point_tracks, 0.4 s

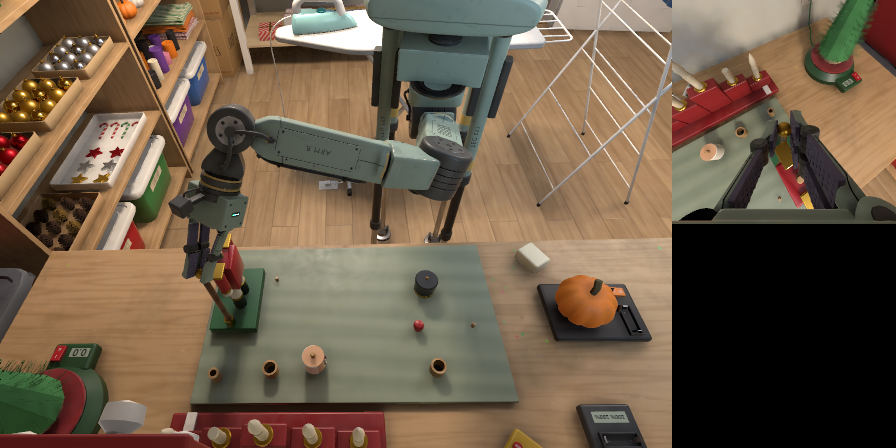R -229 77 646, -30 90 31, -85 -40 35, 15. Camera 1651, -4 -62 -78
0: (215.0, 203.6, 0.609)
1: (208.3, 272.9, 0.639)
2: (193.5, 263.8, 0.652)

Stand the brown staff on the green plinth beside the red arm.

0: (216.6, 207.4, 0.616)
1: (208.2, 274.6, 0.648)
2: (196.9, 267.7, 0.658)
